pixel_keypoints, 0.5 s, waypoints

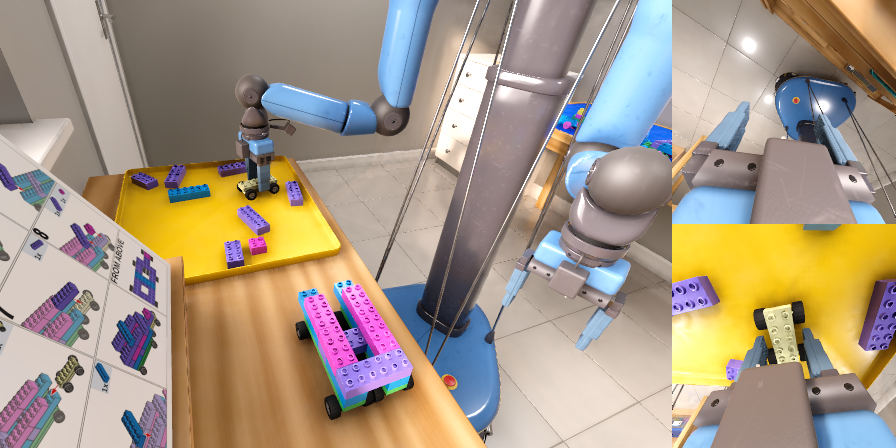R -202 -112 900, -7 82 57, -61 -49 63, 52. L 308 135 507, -7 82 57, -71 -44 55, 94. Base. Camera 472, 7 -82 -57

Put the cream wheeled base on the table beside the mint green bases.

R419369500425438515420432485 L746542500 B500500500
